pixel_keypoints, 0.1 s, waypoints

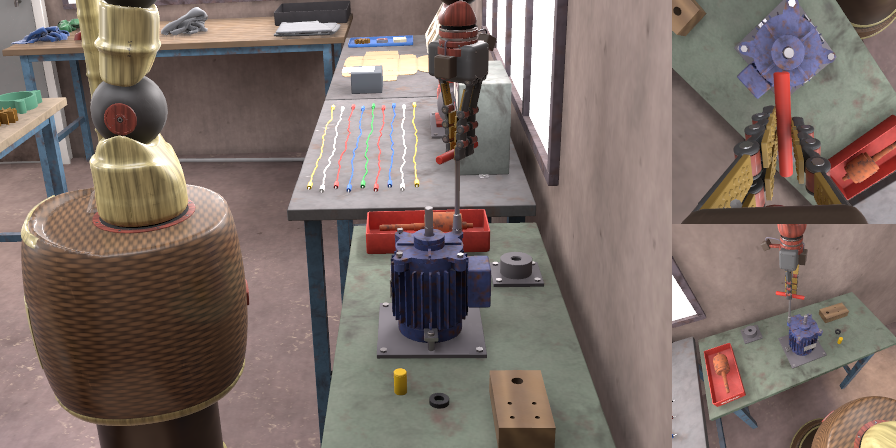R 210 -136 1473, 5 92 39, -74 -23 63, 13. Base. Camera 796, -5 -92 -39

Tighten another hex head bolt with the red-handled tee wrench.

R620280501624383502616379498 B501500500
